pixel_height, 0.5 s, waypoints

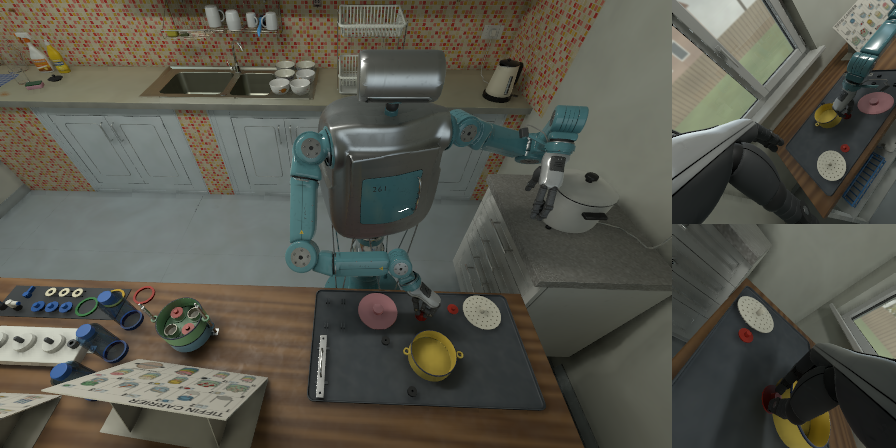R 274 913 436, -3 99 -17, 90 -4 -43, 2, tips 15 34 124, 16 57 125, 7 44 64. L 552 589 618, 0 100 0, 24 0 97, 96, tips 15 12 123, 21 -106 124, 4 -106 125. Base. Camera 991, 0 74 67, 100 0 0

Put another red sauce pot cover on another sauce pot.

R383309092501517500499t501508497i501492497m500501499 L531200401500500500500
